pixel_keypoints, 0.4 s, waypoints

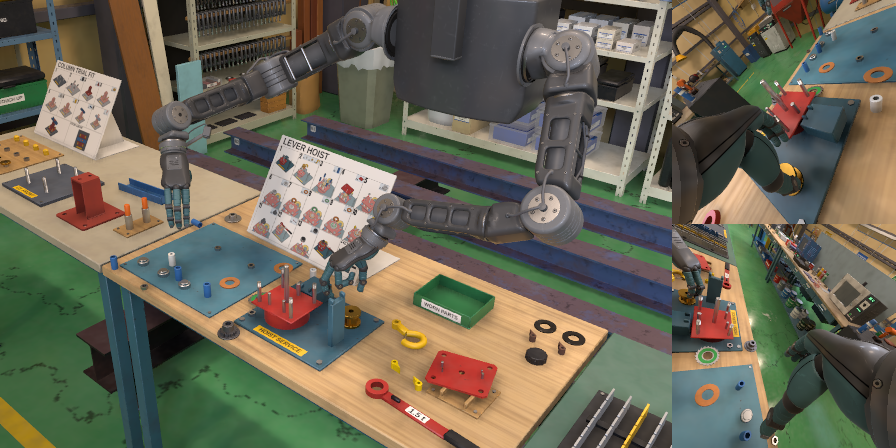R -360 -30 1614, -1 89 46, 17 46 -87, 96, tips 15 -12 123, 21 106 124, 4 106 125, -13 107 122. L 22 151 1585, -1 89 46, 96 -11 25, 57, tips 15 -11 125, 23 -83 126, 7 -83 125, -10 -40 66. Base. Camera 947, 2 -89 -46

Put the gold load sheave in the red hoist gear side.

R344410500349464500348496500 L515541486532606485496610488t500500500i500500500m500500500r500500499 B500500500
